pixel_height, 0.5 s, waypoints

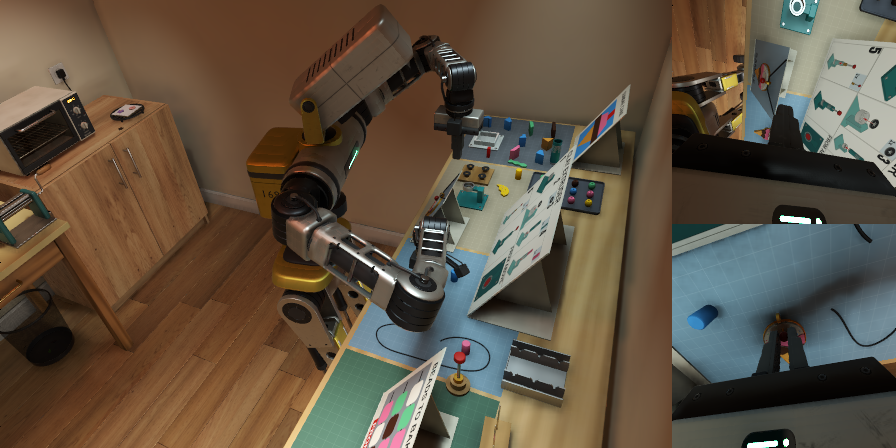R 110 947 850, -9 99 5, -46 0 -89, 12. L 228 710 1097, 0 100 0, 88 0 -47, 0. Base. Camera 982, -8 64 77, 99 12 0

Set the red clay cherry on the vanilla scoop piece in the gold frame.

R425292024500500500488 L456153272500500500500 B500500500
